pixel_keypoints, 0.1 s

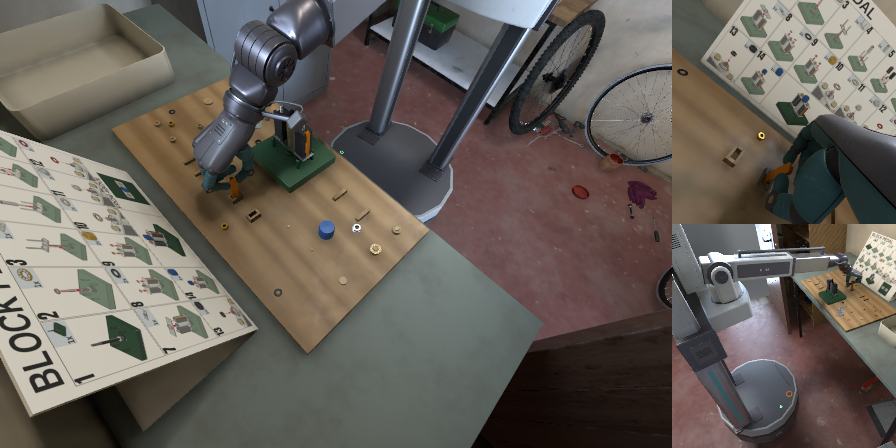R -191 -71 561, -11 50 86, -71 57 -42, 0, tips 18 33 104, 19 60 104, 6 36 86, -9 32 78, -18 32 70. Base. Camera 1325, 11 -49 -86

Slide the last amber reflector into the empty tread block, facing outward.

Rt500500499i500499499m500500501r500499499l500500500 B500500500
